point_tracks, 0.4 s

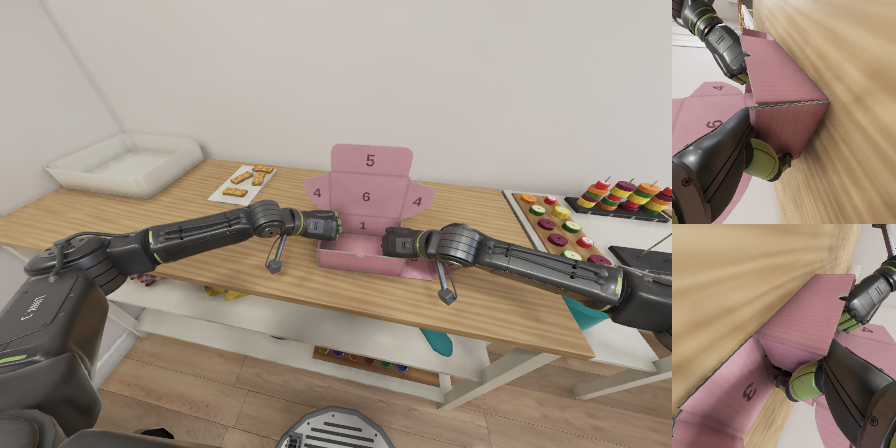R 171 61 628, 23 -2 97, -97 6 24, 0, tips 16 38 123, 24 53 125, 5 49 122, -10 43 56, -22 42 51. L -28 24 653, 7 4 100, -99 -11 8, 5, tips 13 -37 122, 21 -56 122, 4 -57 122, -12 -59 122, -28 -61 109. Base. Head 8 43. Camera 495, 0 -73 -68
0: (397.4, 250.6, 0.511)
1: (399.6, 244.7, 0.626)
2: (392.2, 244.9, 0.630)
3: (0.016, 0.038, 0.123)
4: (0.024, 0.053, 0.125)
5: (0.005, 0.049, 0.122)
6: (-0.010, 0.043, 0.056)
7: (-0.022, 0.042, 0.051)
10: (319.6, 231.0, 0.534)
11: (321.2, 230.8, 0.654)
12: (329.6, 231.8, 0.652)
13: (0.013, -0.037, 0.122)
14: (0.021, -0.056, 0.122)
15: (0.004, -0.057, 0.122)
16: (-0.012, -0.059, 0.122)
17: (-0.028, -0.061, 0.109)
base: (0.000, 0.000, 0.000)
head: (0.138, 0.750)

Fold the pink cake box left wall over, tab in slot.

0: (397.9, 251.2, 0.512)
1: (399.8, 244.6, 0.626)
2: (392.4, 244.9, 0.631)
3: (0.018, 0.064, 0.111)
4: (0.021, 0.041, 0.119)
5: (0.005, 0.043, 0.119)
7: (-0.021, 0.042, 0.051)
10: (319.7, 236.7, 0.547)
11: (321.7, 236.0, 0.667)
12: (328.5, 236.8, 0.665)
13: (0.018, -0.058, 0.114)
14: (0.020, -0.048, 0.120)
15: (0.005, -0.054, 0.122)
16: (-0.012, -0.058, 0.122)
17: (-0.028, -0.059, 0.109)
head: (0.137, 0.750)
